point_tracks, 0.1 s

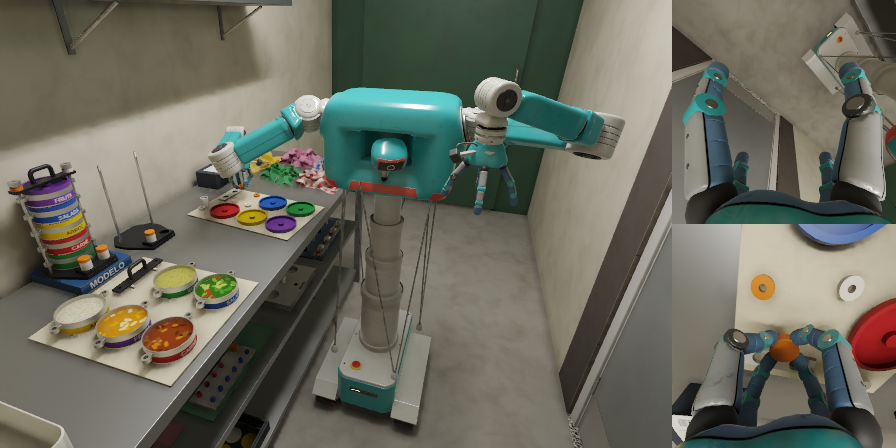R -395 -163 1631, 0 88 48, -82 27 -50, 24, tips 0 -17 122, 18 0 122, 0 20 123, -19 0 123. L 318 -62 865, 0 88 48, -95 -16 29, 126, tips 0 73 123, 73 0 123, 0 -73 123, -73 0 123. Base. Camera 696, 0 -88 -47
0: (237.8, 156.9, 1.574)
1: (246.0, 183.1, 1.642)
2: (236.1, 185.4, 1.620)
3: (0.000, -0.017, 0.122)
4: (0.018, 0.000, 0.122)
5: (0.000, 0.020, 0.123)
6: (-0.019, 0.000, 0.123)
10: (487.5, 142.6, 0.808)
11: (443.9, 190.9, 0.886)
12: (512.7, 199.7, 0.844)
13: (0.000, 0.073, 0.123)
14: (0.073, 0.000, 0.123)
15: (0.000, -0.073, 0.123)
16: (-0.073, 0.000, 0.123)
base: (0.000, 0.000, 0.000)

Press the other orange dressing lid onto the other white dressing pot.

0: (234.9, 152.9, 1.562)
1: (241.6, 179.9, 1.626)
2: (234.9, 181.4, 1.612)
3: (0.000, 0.005, 0.109)
4: (-0.012, 0.000, 0.101)
5: (0.000, -0.015, 0.099)
6: (0.014, 0.000, 0.099)
